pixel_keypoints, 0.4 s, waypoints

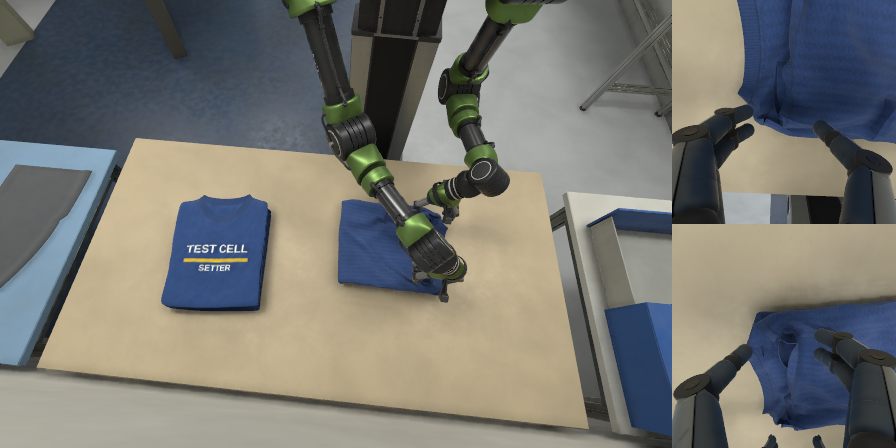R 273 155 883, -1 39 92, -99 -12 4, 68, tips 0 -44 146, 12 41 146, -12 41 146. L 297 -31 964, -1 40 92, -99 -12 4, 65, tips 0 41 146, 12 -41 146, -12 -41 147. Base. Camera 942, 1 -39 -92

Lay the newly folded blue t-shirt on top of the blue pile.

R610565501609583501582578501t500508499i500493500m500494500 L608456501584481501607485501t500495500i500504500m500504500 B500500500
